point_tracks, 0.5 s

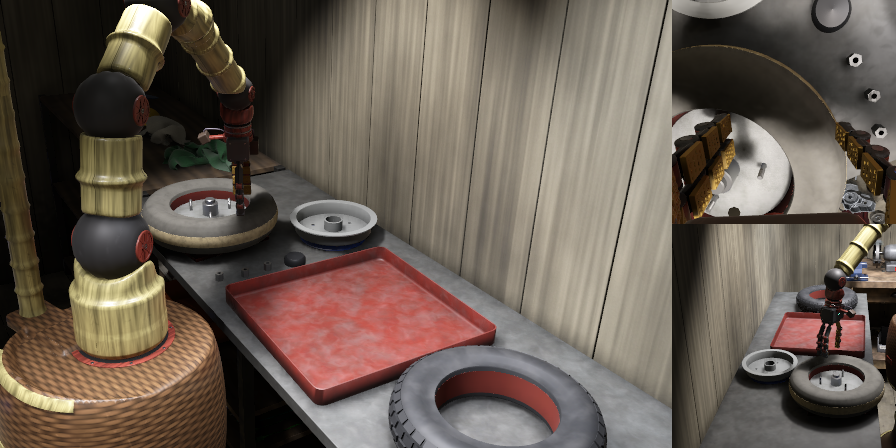R -234 -59 1794, -2 87 49, 8 49 -87, 100. Base. Camera 849, 3 -91 -42
0: (238.1, 154.3, 1.735)
1: (241.1, 187.9, 1.846)
2: (239.5, 210.6, 1.742)
base: (0.000, 0.000, 0.000)

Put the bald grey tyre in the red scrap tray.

0: (194.3, 160.7, 1.692)
1: (203.9, 193.8, 1.805)
2: (192.5, 218.3, 1.702)
